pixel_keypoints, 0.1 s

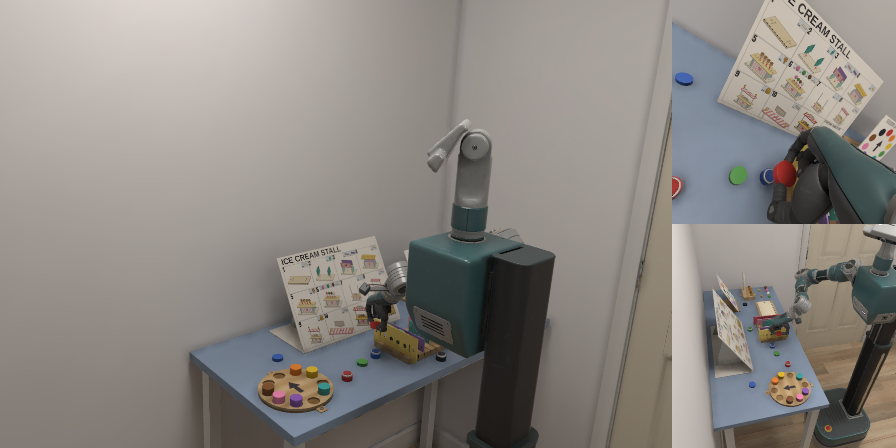R 117 304 1809, -3 96 29, -39 -28 88, 17, tips 17 25 106, 17 68 108, 7 45 63, -10 43 56, -22 41 51. Base. Camera 910, 4 -96 -28

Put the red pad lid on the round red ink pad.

R530613478529672482526667475t500506497i502491496m500500500r500499500l501500500 B500500500
